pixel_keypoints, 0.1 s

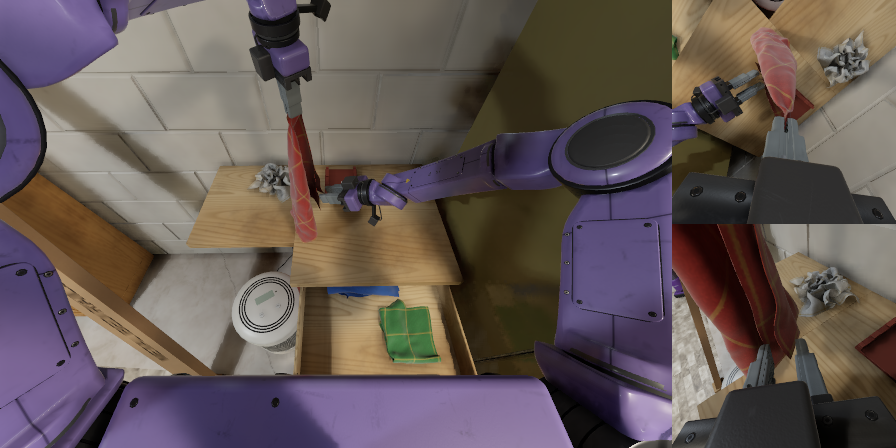R -25 -88 662, -79 -5 61, 45 -72 53, 26. L -86 -231 447, 0 40 92, -57 -75 33, 2. Base. Head 0 54. Camera 1530, 0 -58 -81

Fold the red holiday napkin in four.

R522452508485462507492447507 L442222501455322498458330503 B500500500 E500499
